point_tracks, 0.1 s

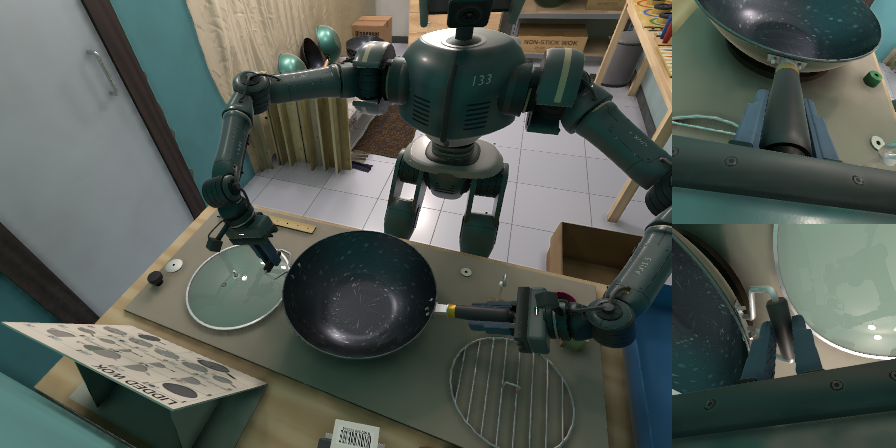R -154 86 859, 40 74 54, -83 5 55, 17. L 277 181 703, -79 11 60, 38 -68 62, 31. Base. Camera 748, -10 -71 -69
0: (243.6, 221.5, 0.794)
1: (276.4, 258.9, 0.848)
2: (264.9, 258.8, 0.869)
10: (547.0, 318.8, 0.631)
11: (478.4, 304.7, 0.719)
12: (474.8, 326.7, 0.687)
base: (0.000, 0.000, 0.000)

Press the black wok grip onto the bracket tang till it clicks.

0: (243.6, 221.3, 0.794)
1: (276.2, 258.6, 0.849)
2: (266.2, 258.7, 0.867)
10: (548.0, 318.5, 0.629)
11: (478.2, 311.2, 0.708)
12: (476.8, 319.8, 0.696)
